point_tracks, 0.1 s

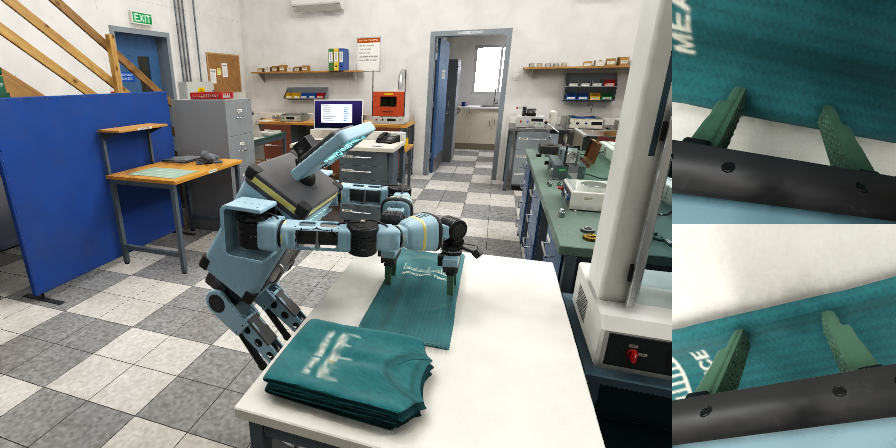R 389 211 1434, 7 95 29, -35 30 -89, 70. L 193 186 1506, 1 95 32, -34 31 -89, 70. Base. Camera 696, -1 -95 -32
0: (451.0, 252.3, 1.399)
1: (452.0, 280.0, 1.474)
2: (449.2, 291.4, 1.394)
10: (390.5, 244.1, 1.468)
11: (386.6, 281.1, 1.466)
12: (392.3, 270.6, 1.546)
base: (0.000, 0.000, 0.000)

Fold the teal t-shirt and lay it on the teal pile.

0: (450.2, 252.5, 1.403)
1: (451.3, 280.1, 1.478)
2: (448.4, 291.5, 1.398)
10: (390.4, 244.6, 1.468)
11: (386.6, 281.7, 1.467)
12: (392.3, 271.1, 1.547)
